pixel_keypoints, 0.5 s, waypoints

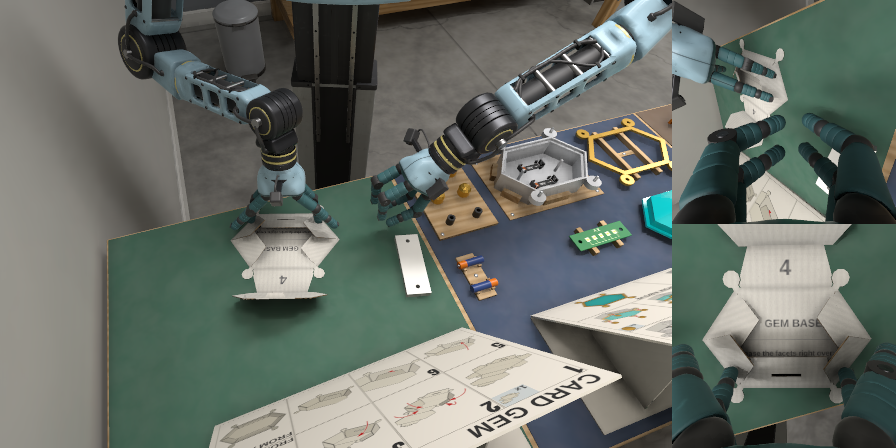R -96 -1 762, 0 78 62, -100 2 -2, 112, tips 19 -92 115, 19 93 115, -19 70 129, -19 -62 132. L 79 -27 703, -66 56 51, 71 22 67, 16, tips 19 26 131, 19 -6 125, -19 -6 125, -19 25 131. Base. Camera 654, 2 -57 -82

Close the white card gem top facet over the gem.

R446400561481493504416494502t500501501i500500500m500495502r500506502 L596476422561546478510515383t500539500i500441506m500441506r500541500 B500500500
